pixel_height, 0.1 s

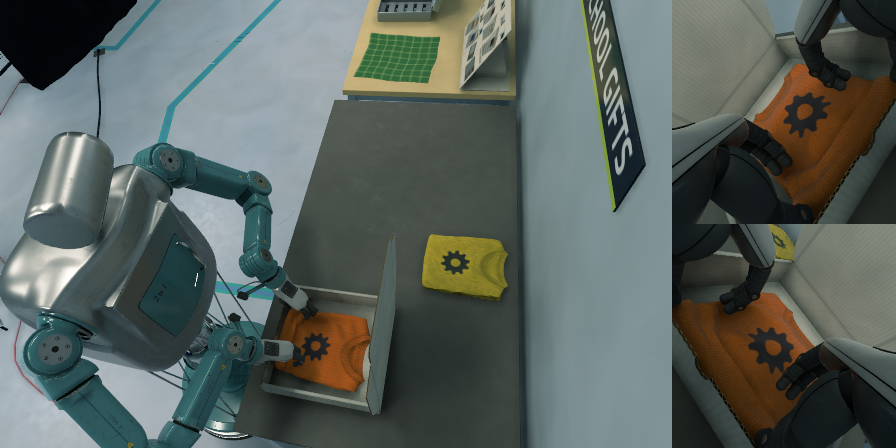R -300 1171 378, -9 100 -1, 99 9 6, 45, tips 15 17 124, 21 77 125, 4 77 125. L -268 1171 519, -7 100 4, -88 -8 46, 45, tips 15 -17 124, 21 -77 126, 4 -77 125. Base. Camera 1230, -11 82 57, 99 13 0

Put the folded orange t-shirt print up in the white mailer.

R282358069500500498501t500499500i500500500m500500500 L296308069500500498499t500500500i500500500m500500500 B500500500
